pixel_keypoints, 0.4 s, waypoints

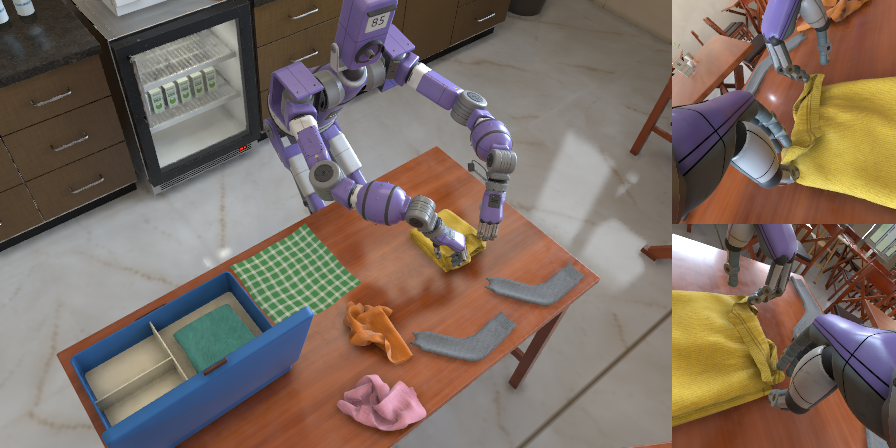R 326 94 1788, -3 65 76, 99 10 -4, 27, tips 15 26 124, 21 68 125, 4 67 126, -13 68 122. L 443 19 1855, -3 65 76, 17 -75 64, 26, tips 15 -26 125, 21 -67 125, 4 -68 125, -13 -68 121. Base. Camera 1486, 3 -64 -77

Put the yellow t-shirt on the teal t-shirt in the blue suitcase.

R607488489591527490610530489t500500500i500500500r500500500 L653447493644477495644497491t500500500i500500500m500500500r500500500 B500500500
